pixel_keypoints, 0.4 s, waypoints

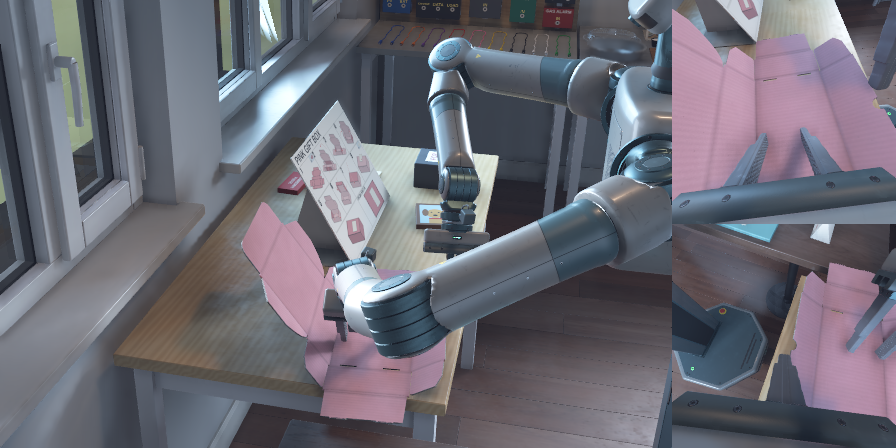R 236 179 1798, -6 100 0, -100 -6 4, 0. L 52 224 1769, 7 49 87, 99 7 -11, 60. Base. Camera 1000, 0 -90 -44

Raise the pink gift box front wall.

R596522493595610495585608496 L523636503547674502505669503 B500500500
